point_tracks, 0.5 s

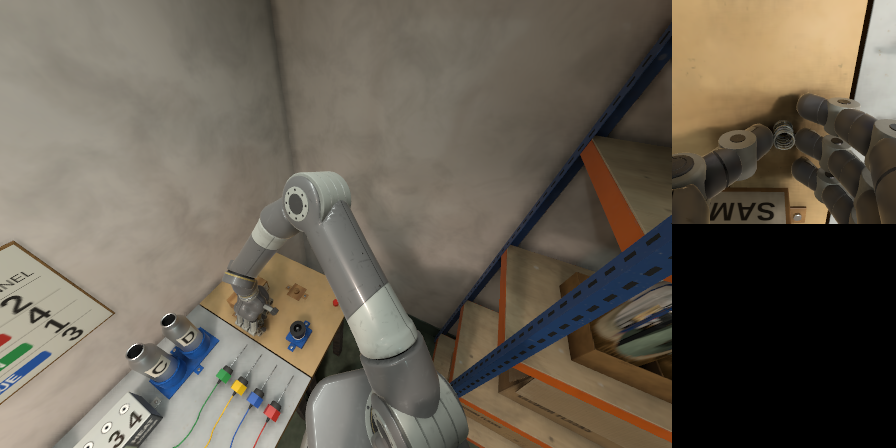R -280 353 870, -2 75 67, -48 58 -66, 17, tips 0 -21 176, 30 19 178, 0 19 178, -30 18 178. Base. Camera 1628, 0 -72 -69
0: (252.1, 301.9, 0.790)
1: (262.4, 314.8, 0.882)
2: (255.5, 323.2, 0.858)
3: (0.000, -0.021, 0.176)
4: (0.030, 0.019, 0.178)
5: (0.000, 0.019, 0.178)
6: (-0.030, 0.018, 0.178)
base: (0.000, 0.000, 0.000)

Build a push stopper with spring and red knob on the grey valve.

0: (252.0, 301.8, 0.789)
1: (260.9, 316.6, 0.875)
2: (257.1, 321.2, 0.862)
3: (0.000, -0.017, 0.174)
4: (0.030, 0.016, 0.178)
5: (0.000, 0.017, 0.178)
6: (-0.030, 0.017, 0.178)
